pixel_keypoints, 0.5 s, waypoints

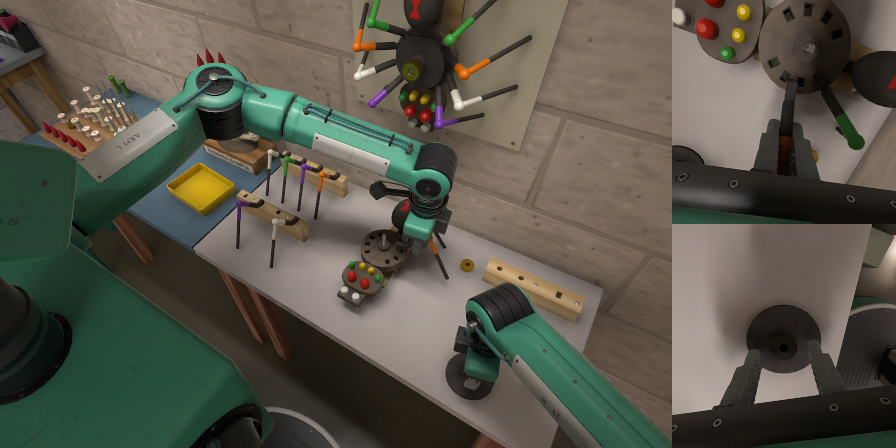R 249 260 748, 8 64 77, -34 74 -58, 48. L 169 44 838, 5 63 78, 43 -72 55, 11. Base. Camera 801, -8 -64 -76

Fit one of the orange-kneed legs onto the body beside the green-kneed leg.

R649671500 L593472523586523518584534525 B500500500
